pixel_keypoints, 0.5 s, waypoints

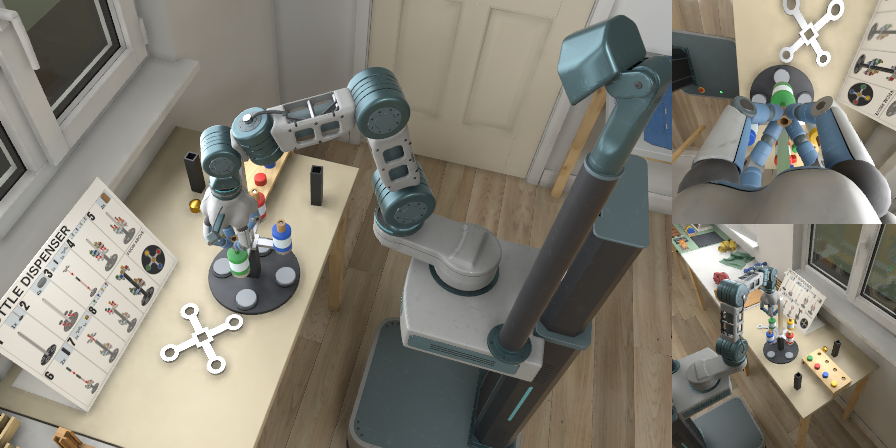R -214 31 1268, -4 61 79, -58 -66 48, 11, tips 0 -14 156, 15 0 156, 0 16 156, -15 0 156. Base. Camera 1281, 2 -62 -78

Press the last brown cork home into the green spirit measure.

R398475504401529508396519503t500521487i466500474m500466475r534500475 B500500500
